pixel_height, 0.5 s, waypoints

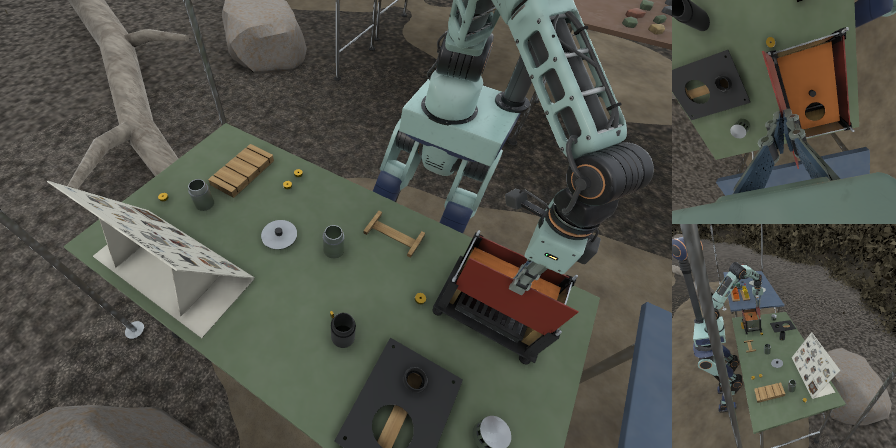R 341 610 324, 1 100 -1, 55 0 83, 2. Base. Camera 866, 0 80 60, 100 0 0

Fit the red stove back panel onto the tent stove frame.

R504300178500500500498 B500500500
